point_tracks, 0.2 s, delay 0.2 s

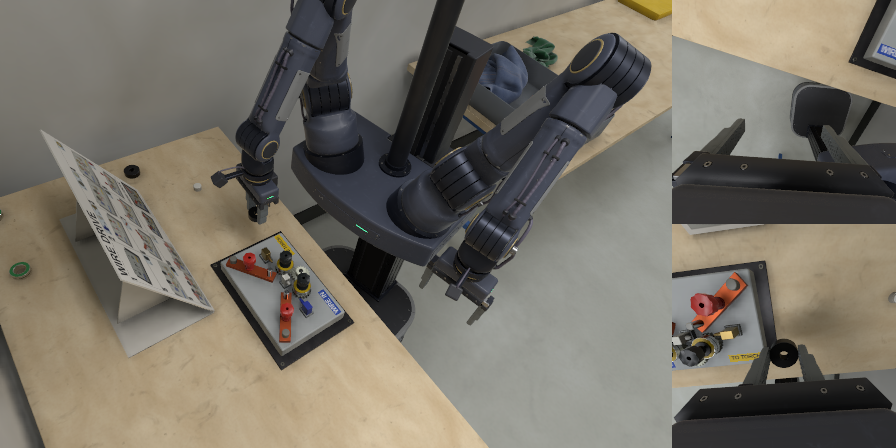R -189 -29 1085, -14 63 76, -58 -68 45, 39. L 234 160 953, -14 63 77, -75 -58 33, 110. Base. Camera 1791, 15 -63 -77
0: (256.2, 175.3, 0.994)
1: (262.0, 219.3, 1.072)
2: (249.4, 202.8, 1.099)
10: (468.0, 267.7, 0.861)
11: (421.7, 280.1, 0.975)
12: (473.3, 319.3, 0.932)
base: (0.000, 0.000, 0.000)

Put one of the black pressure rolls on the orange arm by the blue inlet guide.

0: (274.9, 204.8, 0.908)
1: (278.3, 248.3, 0.989)
2: (267.0, 233.4, 1.010)
10: (468.0, 268.1, 0.861)
11: (421.7, 280.4, 0.974)
12: (473.2, 319.7, 0.932)
